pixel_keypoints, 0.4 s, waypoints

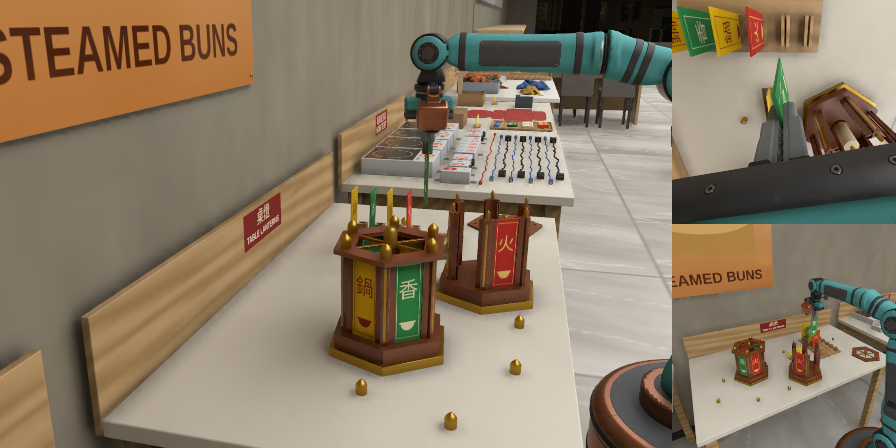R 218 -180 1585, 1 95 30, 100 0 -3, 2. Camera 580, 0 -96 -29

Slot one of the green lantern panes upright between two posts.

R605254380600341380606340385
